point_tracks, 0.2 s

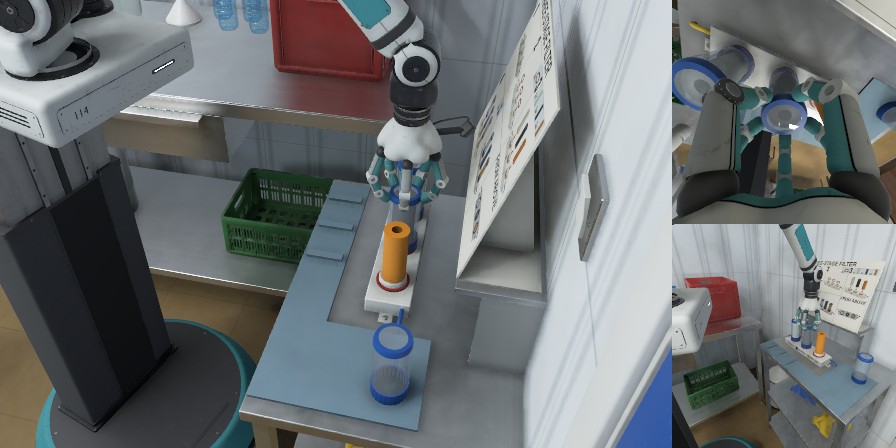R 122 -56 1067, 1 76 65, -70 47 -54, 53, tips 0 -35 146, 32 -15 146, 20 28 146, -19 28 146, -32 -10 146. Base. Camera 807, -1 -76 -65
0: (409.3, 132.5, 0.989)
1: (417.3, 182.0, 1.086)
2: (391.0, 200.2, 1.047)
3: (0.000, -0.035, 0.146)
4: (0.032, -0.015, 0.146)
5: (0.020, 0.028, 0.146)
6: (-0.019, 0.028, 0.146)
7: (-0.032, -0.010, 0.146)
base: (0.000, 0.000, 0.000)

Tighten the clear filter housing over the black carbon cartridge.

0: (409.6, 131.5, 0.987)
1: (418.1, 181.3, 1.084)
2: (390.7, 199.2, 1.045)
3: (0.000, -0.036, 0.146)
4: (0.033, -0.014, 0.146)
5: (0.020, 0.029, 0.146)
7: (-0.033, -0.010, 0.146)
